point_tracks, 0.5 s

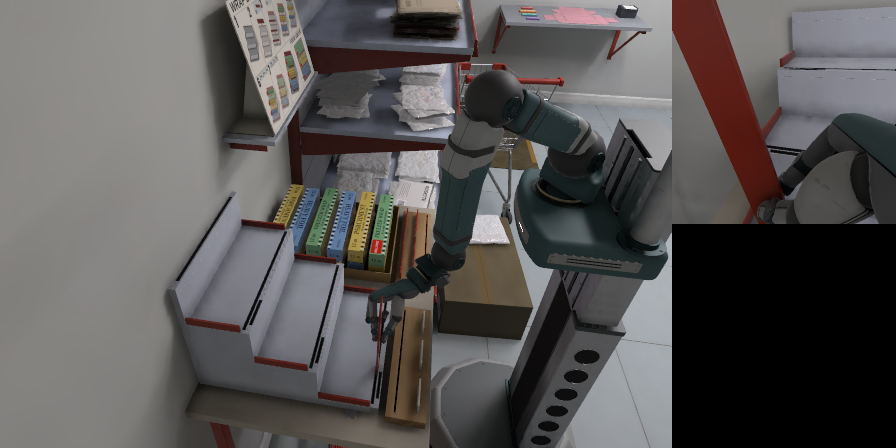R 94 245 1005, -21 97 -8, -97 -20 16, 0, tips 17 38 124, 17 53 126, 6 44 69. Base. Camera 1845, -1 -78 -62
0: (389.0, 280.8, 1.014)
1: (382.5, 335.8, 1.004)
2: (373.6, 333.6, 1.007)
3: (0.017, 0.038, 0.124)
4: (0.017, 0.053, 0.126)
5: (0.006, 0.044, 0.069)
base: (0.000, 0.000, 0.000)

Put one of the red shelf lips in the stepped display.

0: (386.7, 266.3, 1.029)
1: (382.4, 318.9, 1.037)
2: (373.7, 317.1, 1.041)
3: (0.016, 0.041, 0.123)
4: (0.017, 0.049, 0.124)
